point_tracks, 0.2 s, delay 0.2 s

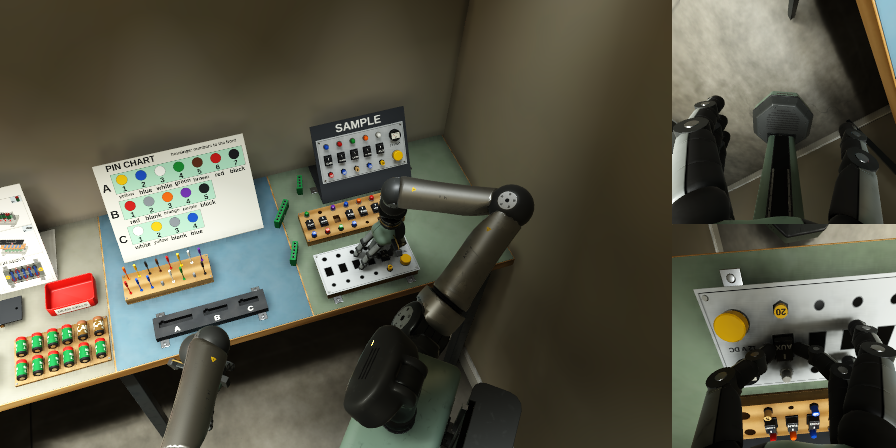R 141 84 1786, -4 62 79, -95 22 -22, 18, tips 0 -18 144, 23 78 145, 0 17 146, -23 78 145. L -289 407 1488, 0 60 80, 38 -74 55, 126, tips 0 76 145, 23 -74 147, 0 -74 147, -23 -74 147. Base. Camera 2385, 0 -59 -80
0: (388.3, 226.7, 1.691)
1: (389.9, 250.6, 1.790)
2: (377.7, 253.6, 1.782)
3: (0.000, -0.018, 0.144)
4: (0.023, 0.078, 0.145)
5: (0.000, 0.017, 0.146)
6: (-0.023, 0.078, 0.145)
10: (206.2, 372.5, 1.391)
11: (229.1, 366.1, 1.528)
12: (199.4, 420.6, 1.447)
13: (0.000, 0.076, 0.145)
14: (0.023, -0.074, 0.147)
15: (0.000, -0.074, 0.147)
16: (-0.023, -0.074, 0.147)
base: (0.000, 0.000, 0.000)

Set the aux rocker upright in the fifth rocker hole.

0: (388.5, 226.0, 1.689)
1: (390.9, 249.8, 1.788)
2: (377.1, 253.2, 1.779)
3: (0.000, -0.021, 0.144)
5: (0.000, 0.018, 0.146)
6: (-0.023, 0.079, 0.144)
10: (206.1, 372.4, 1.391)
11: (229.0, 366.0, 1.528)
12: (199.4, 420.5, 1.447)
base: (0.000, 0.000, 0.001)
